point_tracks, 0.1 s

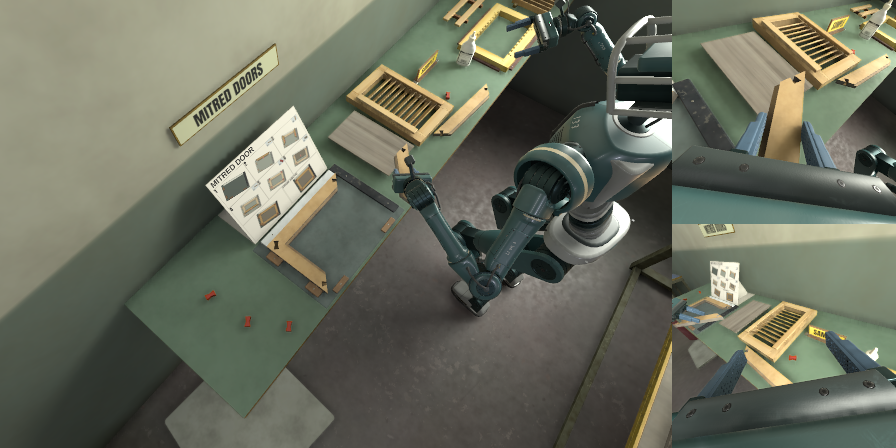R 604 -621 1281, -93 19 32, -6 -93 37, 110. L 224 -168 1230, -5 -45 89, 100 -4 3, 48. Base. Camera 1131, 1 -44 -90
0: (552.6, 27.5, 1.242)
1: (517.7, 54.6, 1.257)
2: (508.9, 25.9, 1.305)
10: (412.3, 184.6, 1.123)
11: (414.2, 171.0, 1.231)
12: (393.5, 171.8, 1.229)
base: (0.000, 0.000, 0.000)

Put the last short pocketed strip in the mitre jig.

0: (552.7, 27.4, 1.242)
1: (517.8, 54.6, 1.257)
2: (508.9, 25.9, 1.305)
10: (411.2, 185.5, 1.117)
11: (406.6, 171.1, 1.226)
12: (389.3, 174.3, 1.220)
